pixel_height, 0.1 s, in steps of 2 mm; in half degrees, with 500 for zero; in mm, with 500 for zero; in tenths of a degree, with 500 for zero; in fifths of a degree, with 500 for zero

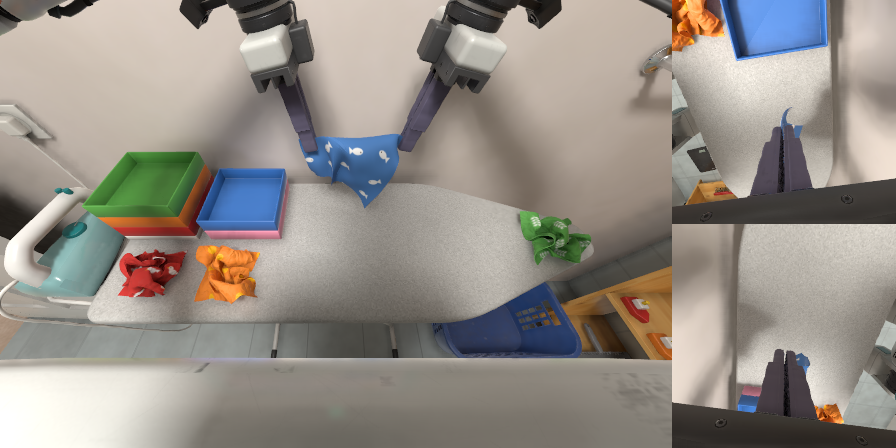R 126 243 350, -21 98 0, 0 0 -100, 3. L -47 244 349, 21 98 -1, 1 1 100, 3. Base. Head 0 55. Camera 1343, 0 82 57, 100 0 0

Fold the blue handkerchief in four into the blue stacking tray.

R406131555500500500503 L310131555501500500497 B500500500 E500500
